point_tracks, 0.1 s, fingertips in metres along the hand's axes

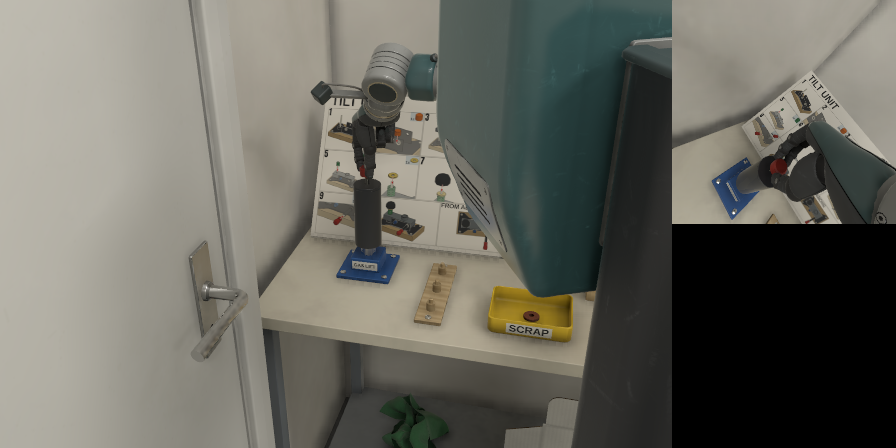R 54 -101 1195, 3 87 48, -16 -47 87, 15, tips 15 29 124, 23 60 126, 6 58 125, -10 43 56, -22 42 51. Base. Camera 666, -4 -89 -46
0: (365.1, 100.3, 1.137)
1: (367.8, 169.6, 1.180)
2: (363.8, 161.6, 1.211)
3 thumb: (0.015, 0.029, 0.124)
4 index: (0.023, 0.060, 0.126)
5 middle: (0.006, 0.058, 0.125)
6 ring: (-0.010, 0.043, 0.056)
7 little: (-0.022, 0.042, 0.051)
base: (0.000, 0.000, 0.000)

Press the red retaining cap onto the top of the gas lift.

0: (365.2, 104.1, 1.141)
1: (367.1, 171.3, 1.190)
2: (364.8, 166.7, 1.208)
3 thumb: (0.017, 0.047, 0.119)
4 index: (0.022, 0.048, 0.122)
5 middle: (0.006, 0.051, 0.122)
7 little: (-0.021, 0.041, 0.052)
